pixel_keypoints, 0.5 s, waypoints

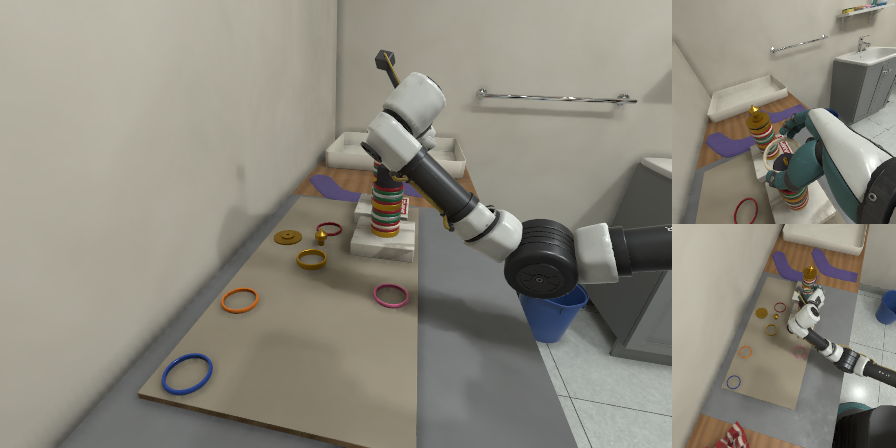R 121 -170 734, -39 30 87, 81 -34 48, 62, tips 16 8 124, 24 84 126, 6 87 126, -10 41 62, -21 40 56. Base. Camera 438, 2 -89 -45

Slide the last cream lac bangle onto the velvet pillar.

R587364528543413530564402519t500504500i500500500m500496499r500500500l500500500 B500500500
